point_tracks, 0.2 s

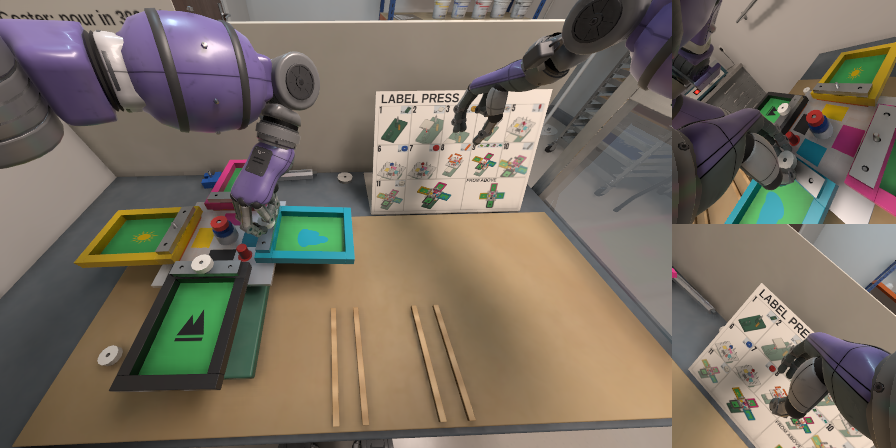R 281 -194 472, 0 65 76, -30 -73 62, 39, tips 15 20 124, 24 73 125, 6 74 125, -10 40 66. L -129 -9 414, 0 65 76, 48 -67 57, 23, tips 15 -28 124, 24 -66 126, 6 -66 125, -10 -43 55. Base. Head -3 50. Camera 464, 0 -65 -76
0: (500.2, 63.1, 0.381)
1: (477.8, 137.8, 0.454)
2: (459.3, 124.5, 0.491)
3: (0.015, 0.020, 0.124)
4: (0.024, 0.073, 0.125)
5: (0.006, 0.074, 0.125)
6: (-0.010, 0.040, 0.066)
10: (244.8, 162.5, 0.322)
11: (272.3, 210.6, 0.426)
12: (257.1, 225.8, 0.401)
13: (0.015, -0.028, 0.124)
14: (0.024, -0.066, 0.126)
15: (0.006, -0.066, 0.125)
16: (-0.010, -0.043, 0.055)
base: (0.000, 0.000, 0.000)
head: (-0.044, 0.868)

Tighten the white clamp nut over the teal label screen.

0: (499.5, 63.1, 0.381)
1: (477.3, 137.8, 0.454)
2: (458.7, 124.5, 0.491)
3: (0.015, 0.019, 0.124)
10: (244.3, 162.1, 0.323)
11: (270.7, 209.5, 0.427)
12: (257.8, 226.2, 0.401)
14: (0.024, -0.067, 0.125)
15: (0.006, -0.067, 0.125)
16: (-0.010, -0.043, 0.056)
